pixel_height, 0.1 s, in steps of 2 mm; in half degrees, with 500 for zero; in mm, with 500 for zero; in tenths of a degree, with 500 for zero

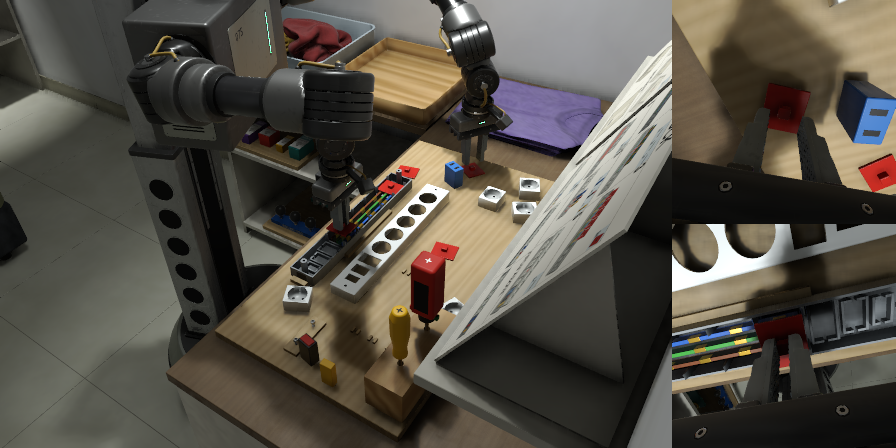R -44 823 1002, 0 100 0, -59 0 -81, 11. L 268 842 1237, 0 100 0, -94 0 -35, 28. Base. Camera 1659, -4 64 77, 100 7 0

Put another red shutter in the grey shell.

R340221417500500500489 L472157408500500500500 B500500500
